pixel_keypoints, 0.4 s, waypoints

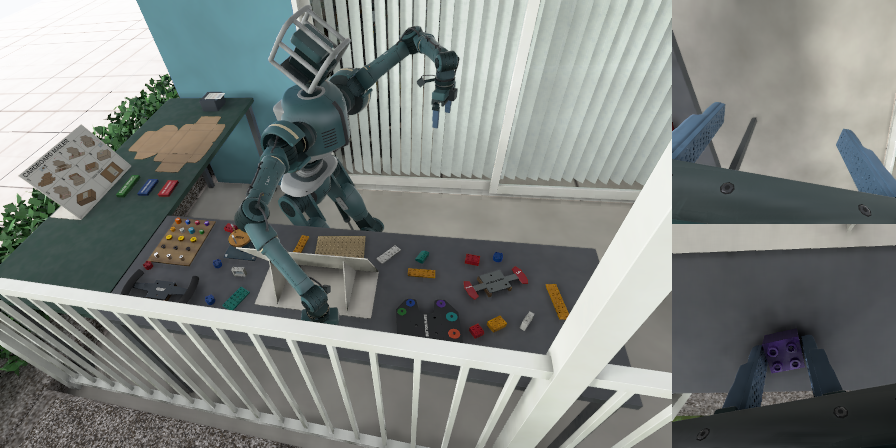R -34 354 1226, 13 69 71, 99 -8 -11, 35. L 399 -404 1437, 12 71 70, 54 -64 55, 110. Base. Camera 1129, -13 -69 -71

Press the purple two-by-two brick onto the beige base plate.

R481630491485660490491659493 L606294500 B500500500
